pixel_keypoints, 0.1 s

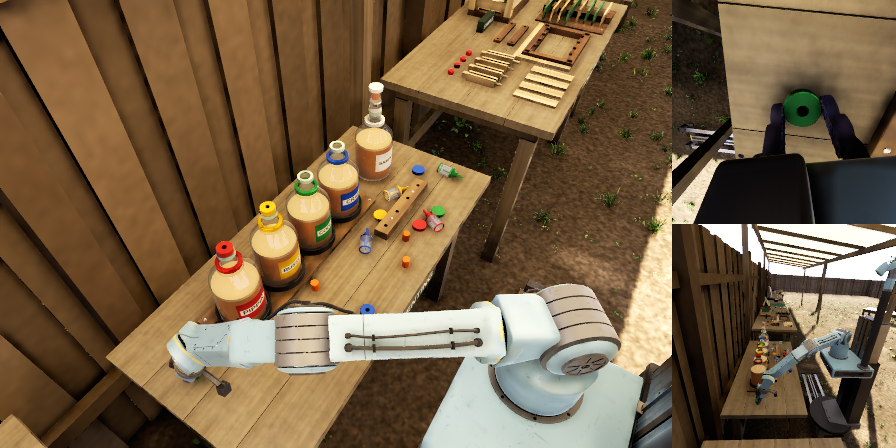R -343 355 1064, -30 57 77, 28 -71 64, 37. Base. Camera 1050, -3 -67 -74

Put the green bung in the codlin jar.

R356698498348736502357712494
